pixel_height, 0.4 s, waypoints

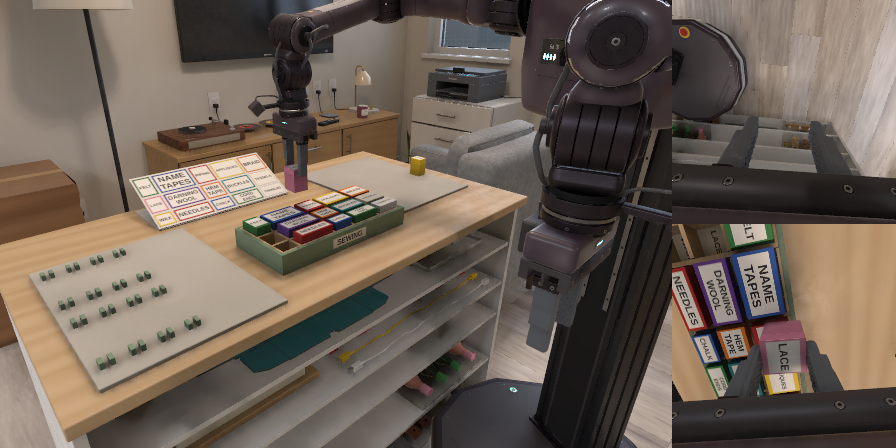R -92 314 1005, 0 100 0, -61 0 79, 42. L 229 299 401, 0 100 0, -72 0 -69, 51. Base. Camera 467, 0 41 91, 100 0 0

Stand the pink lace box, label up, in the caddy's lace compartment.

R273190145500491500497 L551325167 B500500500
